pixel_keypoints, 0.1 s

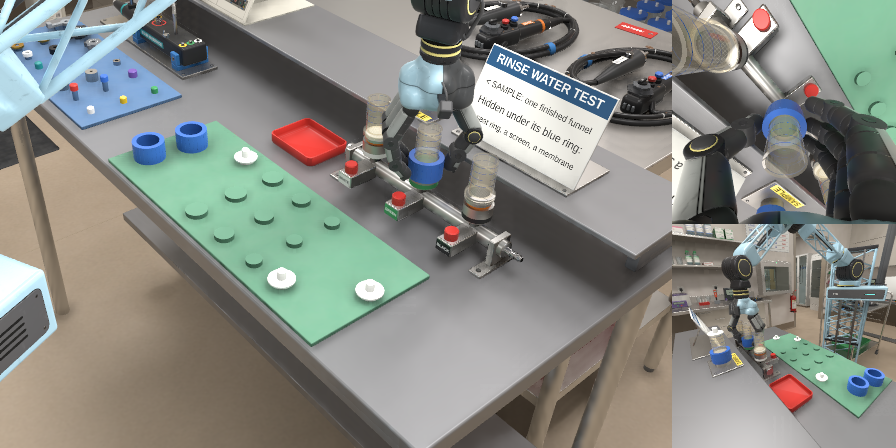R 145 -106 1250, -4 79 61, -100 -4 0, 54, tips 0 -39 176, 30 35 178, 0 38 178, -30 36 178. Camera 1626, 4 -80 -60

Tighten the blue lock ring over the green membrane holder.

R599301500607402500572400500t500501500i500499500m500499500r500501500
